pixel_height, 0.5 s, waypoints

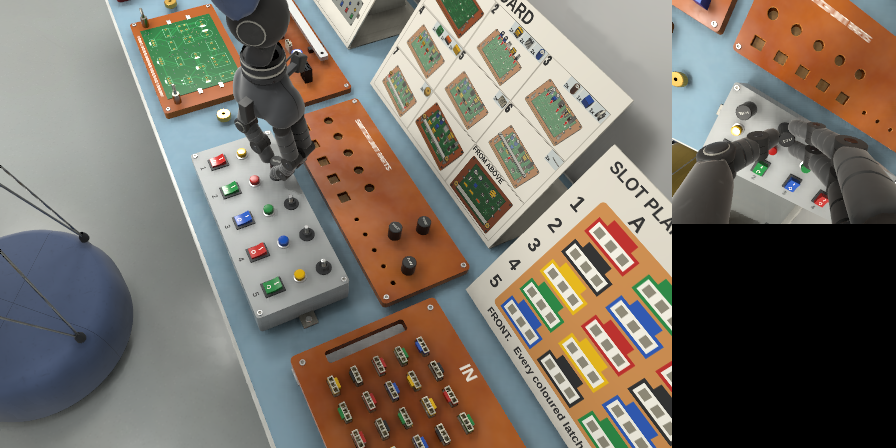R -93 691 593, -1 100 0, 79 1 -61, 10, tips 0 -17 176, 15 15 178, -15 16 178. Base. Camera 779, 1 83 56, 100 -1 0

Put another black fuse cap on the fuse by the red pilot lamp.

R274160079500533500490t500508497i500496500m500493498 B500500500
